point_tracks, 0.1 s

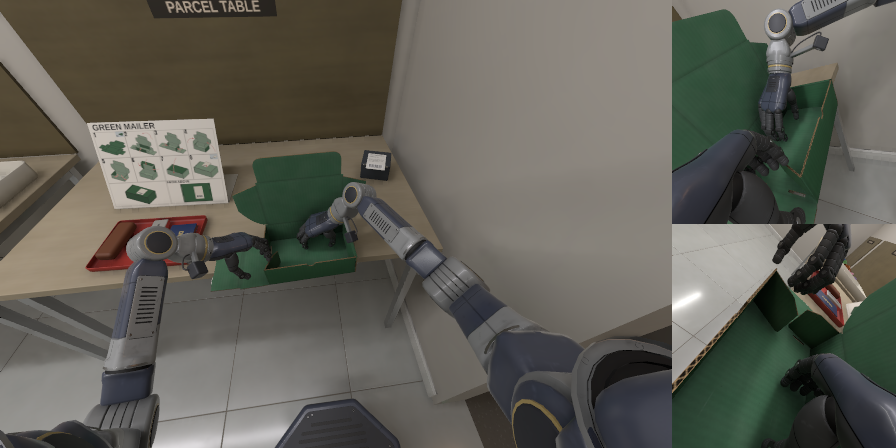R -55 66 773, -2 59 80, -100 3 -4, 65, tips 14 9 124, 21 88 125, 4 91 125, -12 92 122, -27 93 107. L -212 112 636, 27 68 69, -64 66 -39, 54, tips 15 -16 124, 21 -83 125, 4 -86 125, -12 -85 121, -28 -87 109. Base. Head -6 47. Camera 1449, 0 -68 -73
0: (316.2, 221.2, 0.676)
1: (331.1, 243.0, 0.775)
2: (304.8, 244.0, 0.771)
3: (0.014, 0.009, 0.124)
4: (0.021, 0.088, 0.125)
5: (0.004, 0.091, 0.125)
6: (-0.012, 0.092, 0.122)
7: (-0.027, 0.093, 0.107)
10: (229.4, 236.5, 0.553)
11: (244.2, 275.6, 0.621)
12: (265.7, 255.4, 0.650)
13: (0.015, -0.016, 0.124)
14: (0.021, -0.083, 0.125)
15: (0.004, -0.086, 0.125)
16: (-0.012, -0.085, 0.121)
17: (-0.028, -0.087, 0.109)
base: (0.000, 0.000, 0.000)
head: (-0.112, 0.821)

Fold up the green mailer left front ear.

0: (317.4, 224.5, 0.685)
1: (333.4, 245.8, 0.783)
2: (304.8, 246.9, 0.779)
3: (0.015, 0.003, 0.124)
4: (0.021, 0.091, 0.125)
6: (-0.012, 0.093, 0.122)
7: (-0.028, 0.093, 0.108)
10: (205.4, 253.3, 0.541)
11: (233.5, 291.4, 0.602)
12: (251.1, 264.8, 0.637)
13: (0.015, -0.010, 0.124)
14: (0.021, -0.084, 0.125)
15: (0.004, -0.084, 0.125)
17: (-0.028, -0.087, 0.110)
base: (0.000, 0.000, -0.001)
